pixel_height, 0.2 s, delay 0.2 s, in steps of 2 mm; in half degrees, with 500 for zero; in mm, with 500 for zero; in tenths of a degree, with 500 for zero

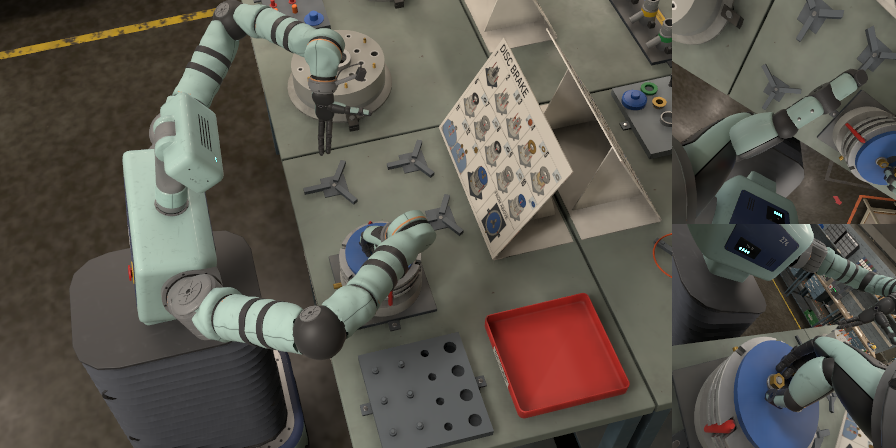R -24 1518 1027, 0 100 0, -63 -1 78, 26, tips 12 20 104, 18 58 105, 3 58 105. L -120 1433 1276, 0 41 -91, 19 -89 -41, 71, tips 101 -4 42, 19 -89 104, 4 -85 108. Base. Camera 2545, -6 80 59, 100 7 0

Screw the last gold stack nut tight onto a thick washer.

R375256514499490499500t501500500i500500500m500501500 L327142556500500500501t500500500i500499500m500499499 B500500500
